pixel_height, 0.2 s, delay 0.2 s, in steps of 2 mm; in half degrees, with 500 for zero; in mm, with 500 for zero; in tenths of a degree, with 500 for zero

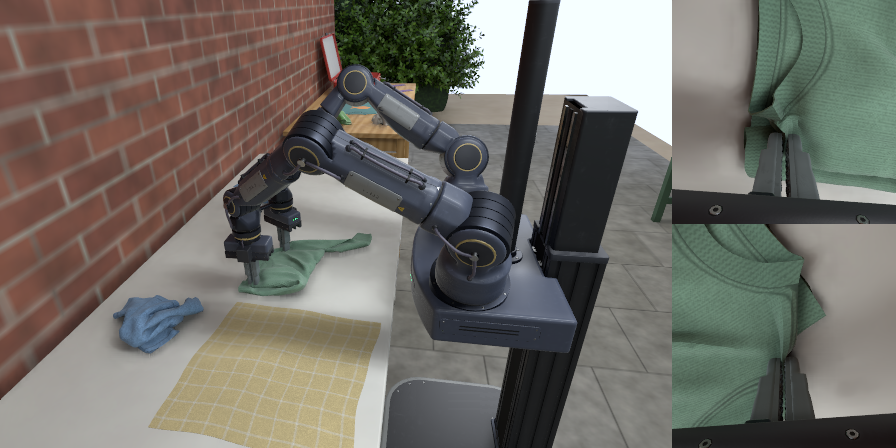R -169 642 1116, 0 100 0, -74 0 67, 2. L -230 634 935, 0 100 0, 98 0 -17, 3. Base. Camera 1457, -1 46 89, 100 3 0

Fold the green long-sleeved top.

R288238419501493500498 L258270425500501500497 B500500500
